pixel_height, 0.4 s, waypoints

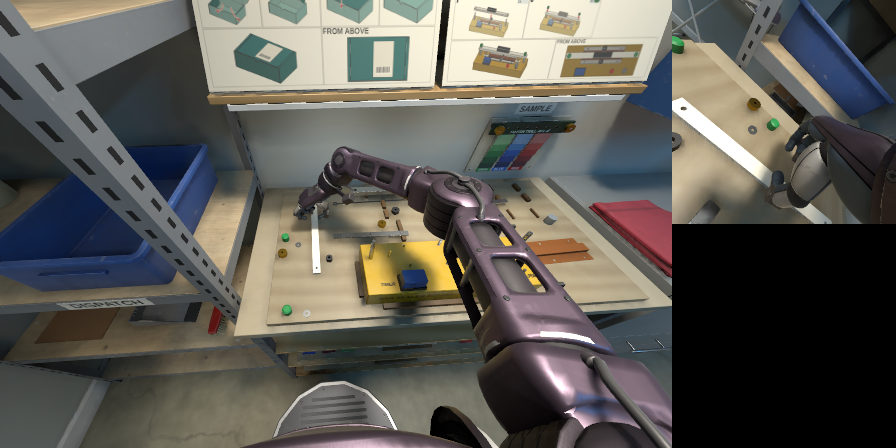R -68 477 436, 0 100 0, -100 0 -10, 18, tips 14 18 90, 14 61 91, 5 37 62, -8 34 56, -18 33 50. Base. Camera 544, 0 75 66, 100 0 0

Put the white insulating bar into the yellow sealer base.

R314230015500500499499t500501500i500500500m500500499l500500499
